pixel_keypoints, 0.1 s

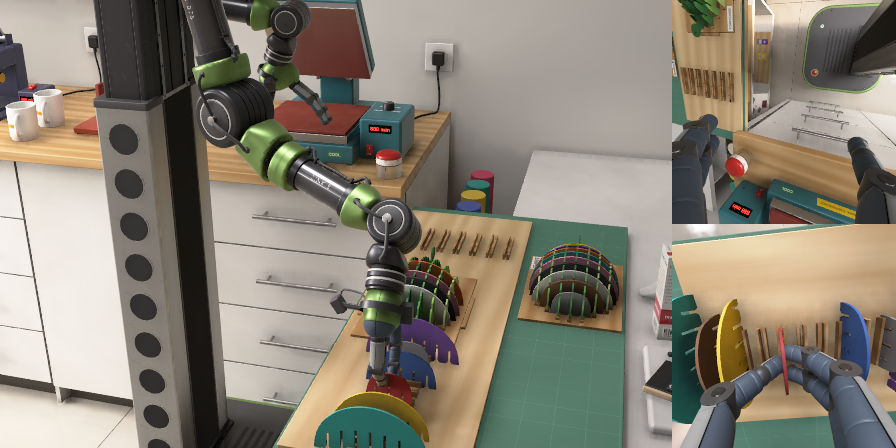R 74 237 1408, 2 92 40, 29 -39 87, 0, tips 0 -7 144, 12 7 146, -12 7 146. L -90 -222 2005, 31 90 30, -90 18 38, 126, tips 0 75 145, 12 -74 147, -12 -74 147. Base. Camera 859, -2 -92 -40

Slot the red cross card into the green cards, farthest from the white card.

R550570509548677507551666510t500516491i500486493m500486493 L441275500430362500488340500 B500500500
